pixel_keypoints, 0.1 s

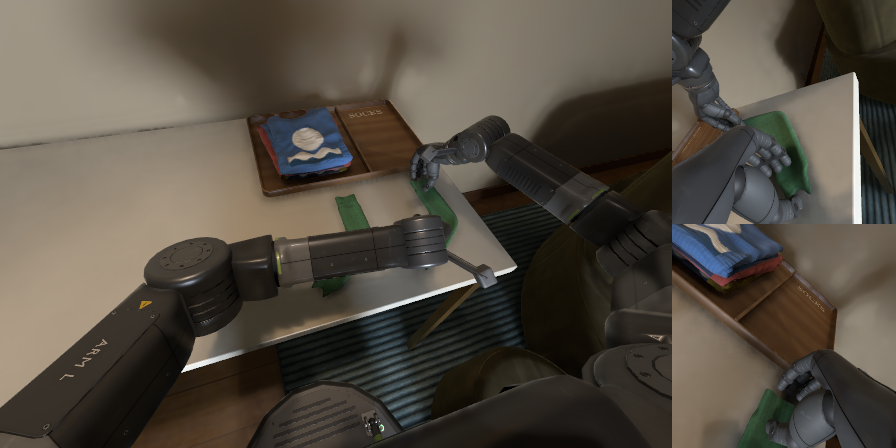R 224 -116 758, -4 62 79, -34 -75 57, 36, tips 15 21 125, 21 73 126, 4 72 125, -13 74 122, -27 75 110. L 192 66 620, 0 54 84, -57 69 -45, 36, tips 15 -21 124, 21 -72 125, 4 -72 125, -12 -73 122, -27 -75 110. Base. Head -17 49. Camera 1325, 5 -60 -80

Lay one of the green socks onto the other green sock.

R597379507589448503577424509t500499500i499500500m500500500r500500500l500500500 L604502508581562505593530509t500500500i500500500m500500500r500499500l500500500 B500500500
